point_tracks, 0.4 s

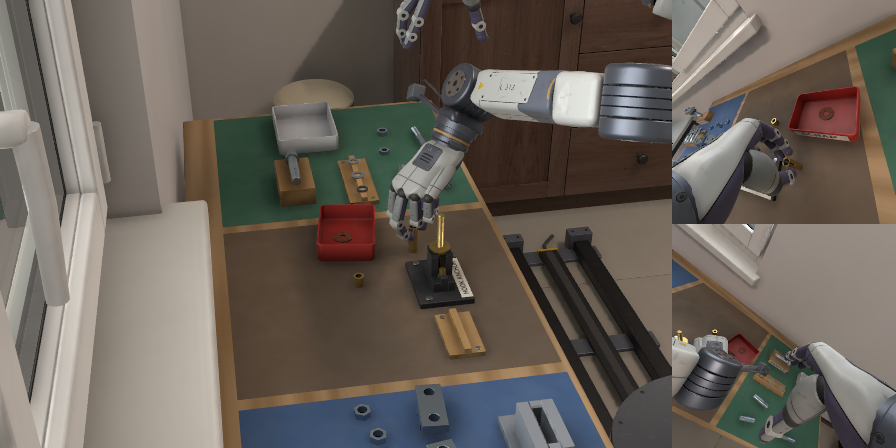R 166 -285 1524, 3 85 53, -99 10 -10, 96, tips 15 -12 123, 21 106 124, 4 106 125, -13 107 122, -28 104 102. L 120 4 1531, 3 85 53, 76 -37 54, 17, tips 15 -31 124, 24 -63 125, 6 -64 125, -10 -40 66, -21 -39 59. Camera 867, -3 -85 -53
0: (445.9, -41.3, 1.461)
1: (480.6, 33.2, 1.530)
2: (406.3, 39.2, 1.519)
3: (0.015, -0.012, 0.123)
4: (0.021, 0.106, 0.124)
5: (0.004, 0.106, 0.125)
6: (-0.013, 0.107, 0.122)
7: (-0.028, 0.104, 0.102)
10: (413.9, 156.4, 1.467)
11: (421.7, 221.0, 1.541)
12: (404.2, 229.9, 1.521)
13: (0.015, -0.031, 0.124)
14: (0.024, -0.063, 0.125)
15: (0.006, -0.064, 0.125)
16: (-0.010, -0.040, 0.066)
17: (-0.021, -0.039, 0.059)

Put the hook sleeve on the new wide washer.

0: (446.1, -41.4, 1.461)
1: (480.7, 33.1, 1.530)
2: (406.4, 39.2, 1.518)
10: (414.0, 159.4, 1.470)
11: (420.3, 224.4, 1.542)
12: (405.6, 232.0, 1.525)
13: (0.015, -0.035, 0.125)
14: (0.023, -0.059, 0.126)
15: (0.006, -0.059, 0.126)
16: (-0.010, -0.040, 0.067)
17: (-0.020, -0.039, 0.060)
